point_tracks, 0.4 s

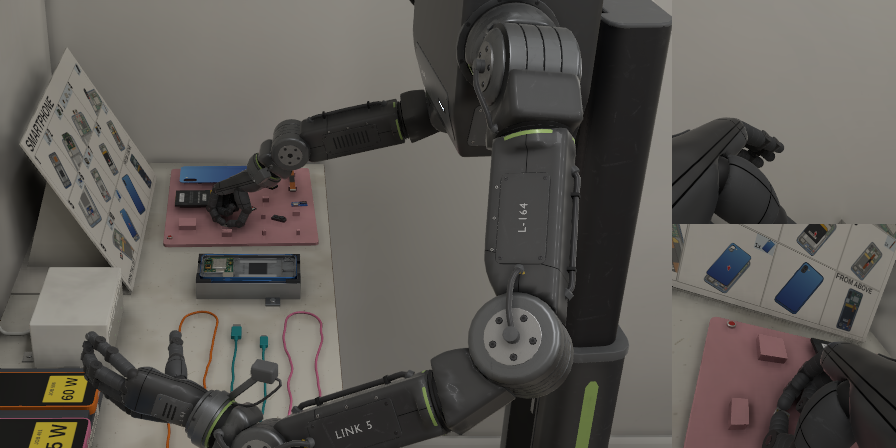R -198 5 2000, -17 94 29, -89 -27 37, 0, tips 15 28 90, 16 44 91, 6 36 62, -8 34 55, -18 33 49. L -226 130 1255, -42 -59 69, 85 0 52, 81, tips 13 10 103, 18 -89 104, 3 -89 105, -11 -90 102, -24 -88 86. Base. Camera 971, 3 -88 -48
0: (233.7, 161.6, 1.966)
1: (228.8, 227.5, 1.997)
2: (219.3, 224.4, 2.004)
3: (0.015, 0.028, 0.090)
4: (0.016, 0.044, 0.091)
5: (0.006, 0.036, 0.062)
6: (-0.008, 0.034, 0.055)
7: (-0.018, 0.033, 0.049)
10: (168.0, 415.0, 1.172)
11: (175.3, 336.9, 1.281)
12: (90.3, 341.7, 1.228)
13: (0.013, 0.010, 0.103)
14: (0.018, -0.089, 0.104)
15: (0.003, -0.089, 0.105)
16: (-0.011, -0.090, 0.102)
17: (-0.024, -0.088, 0.086)
base: (0.000, 0.000, 0.000)

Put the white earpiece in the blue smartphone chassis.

0: (233.1, 153.7, 1.957)
1: (228.2, 220.0, 1.988)
2: (218.4, 216.9, 1.995)
3: (0.015, 0.031, 0.090)
4: (0.016, 0.043, 0.090)
5: (0.006, 0.036, 0.058)
6: (-0.008, 0.035, 0.051)
7: (-0.018, 0.033, 0.047)
10: (167.4, 414.7, 1.172)
11: (174.8, 336.7, 1.281)
12: (89.8, 341.5, 1.229)
